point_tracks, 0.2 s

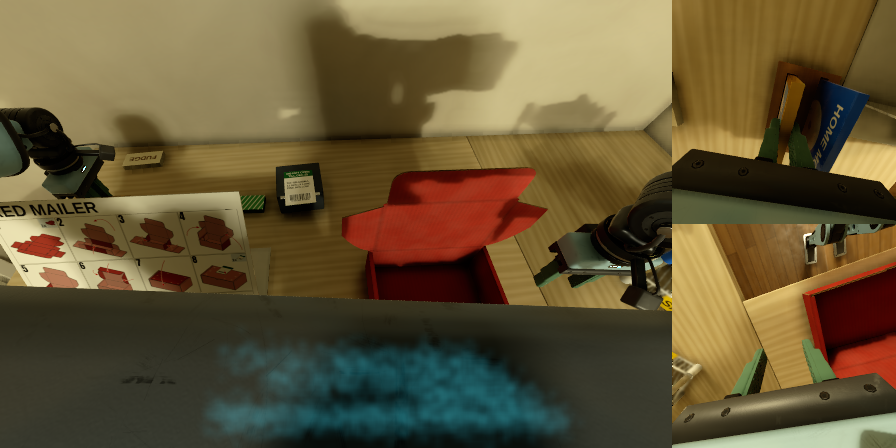R 394 99 494, 1 56 83, -100 -3 3, 50. L -551 -54 671, -1 56 83, 5 83 -56, 14. Base. Head 2 56. Camera 1419, 0 -56 -83
0: (613.6, 245.6, 0.394)
1: (578.4, 279.5, 0.493)
2: (537.7, 278.3, 0.495)
10: (65.5, 163.8, 0.571)
11: (102.1, 206.1, 0.661)
12: (107.9, 195.0, 0.680)
base: (0.000, 0.000, 0.000)
head: (0.039, 0.971)

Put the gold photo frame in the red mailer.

0: (613.7, 245.7, 0.394)
1: (578.5, 279.5, 0.492)
2: (537.8, 278.3, 0.495)
10: (64.9, 163.2, 0.570)
11: (102.0, 205.2, 0.661)
12: (107.3, 195.1, 0.678)
